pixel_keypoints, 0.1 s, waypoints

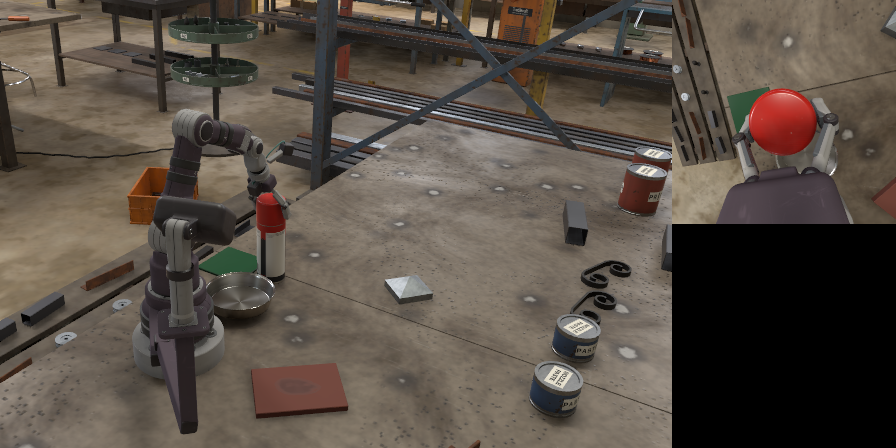R -141 -31 1479, 16 65 74, 88 25 -41, 65. Camera 813, 5 -89 -44

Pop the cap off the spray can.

R417421504416473502445484505
